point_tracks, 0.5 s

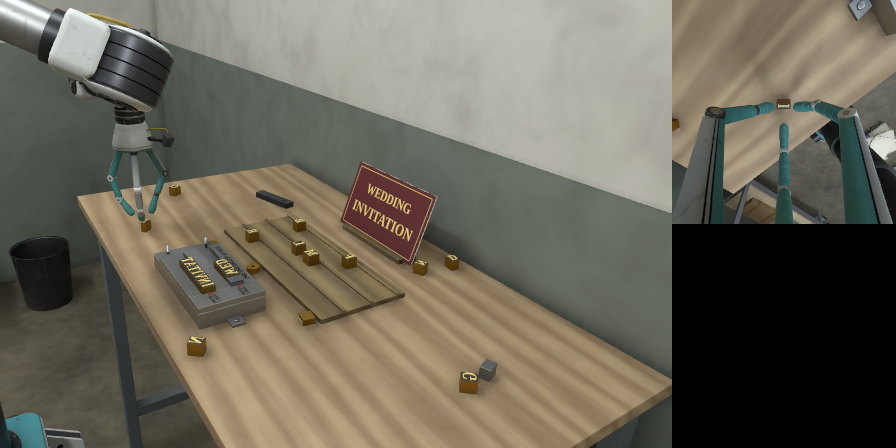R -432 -27 1239, -3 91 40, -67 28 -69, 34, tips 0 -24 199, 20 11 200, -20 11 199. Base. Camera 529, 3 -92 -40
0: (134.2, 158.7, 1.191)
1: (151.1, 207.6, 1.258)
2: (129.1, 214.0, 1.221)
3: (0.000, -0.024, 0.199)
4: (0.020, 0.011, 0.200)
5: (-0.020, 0.011, 0.199)
base: (0.000, 0.000, 0.000)

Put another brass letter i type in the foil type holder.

0: (135.1, 164.1, 1.196)
1: (152.2, 212.5, 1.262)
2: (130.4, 219.2, 1.225)
3: (0.000, -0.023, 0.199)
4: (0.020, 0.012, 0.200)
